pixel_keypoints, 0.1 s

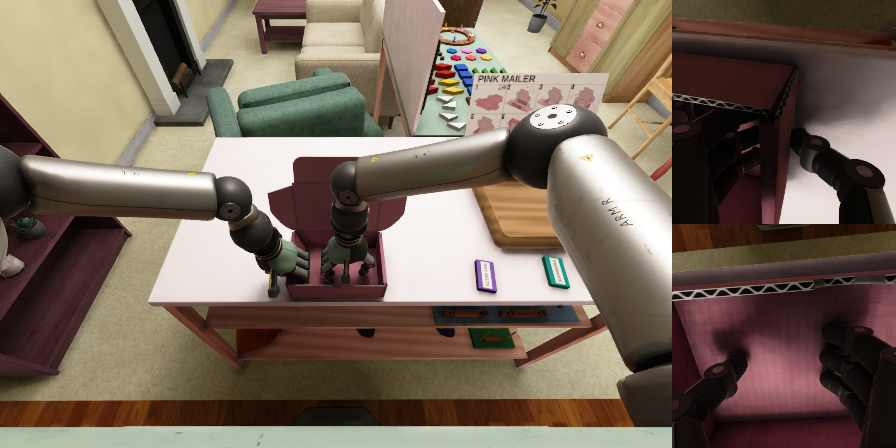R 27 122 752, 0 62 78, -100 0 0, 60, tips 0 -40 144, 23 39 146, 0 37 146, -23 38 146. L -112 124 738, 19 49 85, -98 10 16, 18, tips 0 12 144, 23 -25 145, 0 -24 145, -23 -23 146. Base. Head 0 52. Camera 1487, 0 -62 -79

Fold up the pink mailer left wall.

R511533511527572509493572510t500500500i500500500m500501500r500502501 L437545500451573497460572500t500480490i500509498m500510497r500510498 B500500500 E500500
